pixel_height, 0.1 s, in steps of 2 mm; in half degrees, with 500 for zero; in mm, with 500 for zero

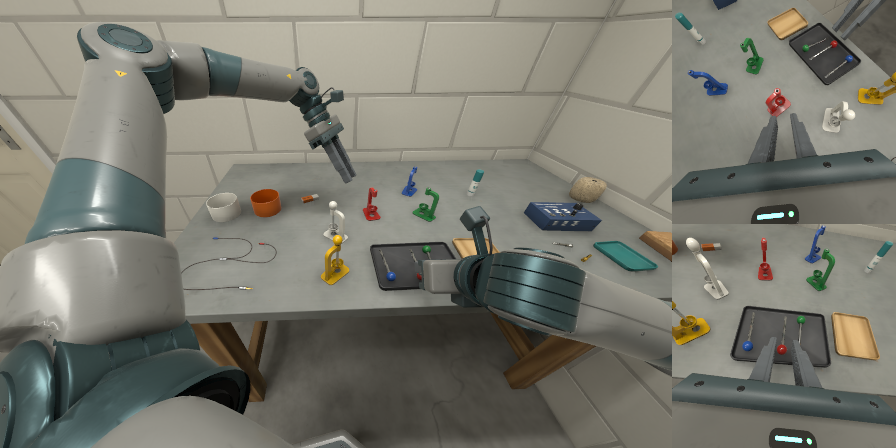R 200 380 321, 0 71 71, 100 0 1, 28. L 39 306 608, 49 84 -22, -40 -1 -92, 25. Camera 1287, 0 63 78, 100 0 0

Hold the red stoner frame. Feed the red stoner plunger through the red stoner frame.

R427266453 L359173488502505503500
